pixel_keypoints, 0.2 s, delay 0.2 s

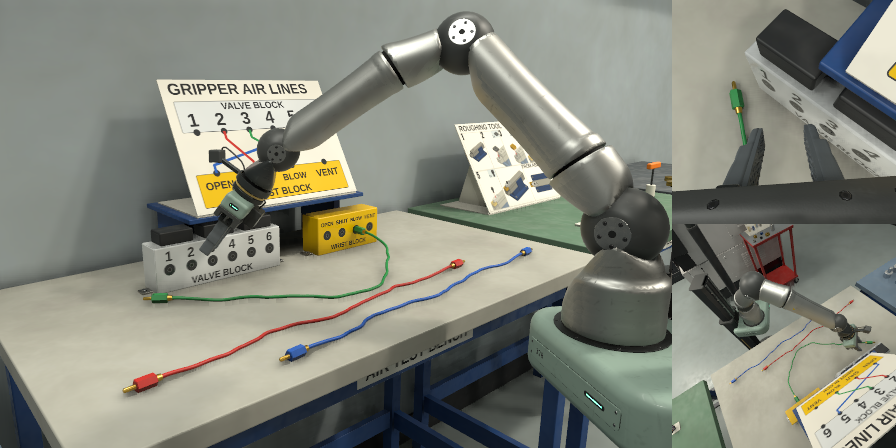R -235 38 1053, -59 76 26, 11 -24 96, 36. Base. Camera 1262, 0 -97 -24

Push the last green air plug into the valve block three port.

R375487470331570457339555460
